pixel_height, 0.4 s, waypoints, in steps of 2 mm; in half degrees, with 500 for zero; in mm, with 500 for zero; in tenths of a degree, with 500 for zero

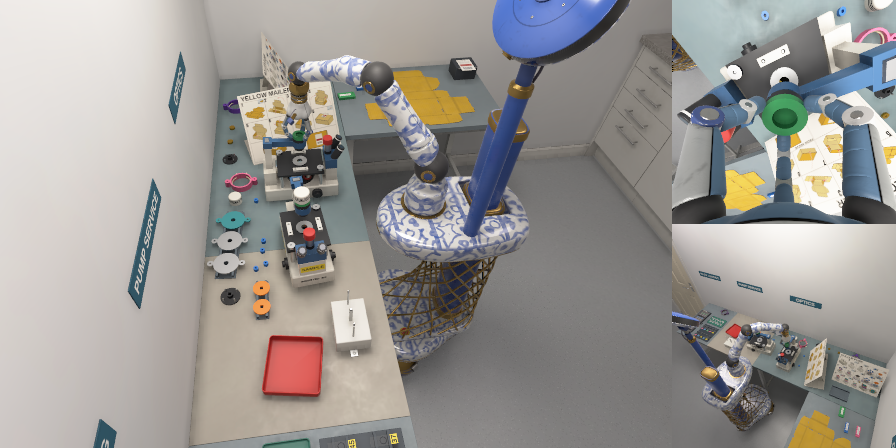R -138 1014 1356, -5 100 -1, -69 -3 72, 49, tips 0 -31 146, 29 17 146, -28 16 146. Base. Camera 2093, 0 75 66, 100 0 0

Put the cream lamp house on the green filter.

R298133539500500500514t500492500i506503500m494503500 B500500500
